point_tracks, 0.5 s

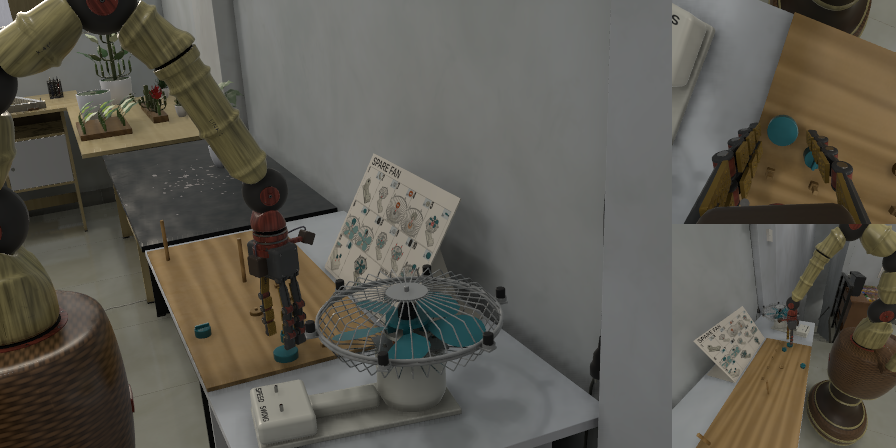R -102 201 1502, 9 94 33, -67 -19 71, 60. Base. Camera 1476, -8 -94 -33
0: (274.0, 271.0, 1.462)
1: (294.6, 335.6, 1.474)
2: (268.1, 323.5, 1.531)
base: (0.000, 0.000, 0.000)

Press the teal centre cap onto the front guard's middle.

0: (277.5, 287.2, 1.471)
1: (298.0, 351.3, 1.483)
2: (271.5, 338.6, 1.540)
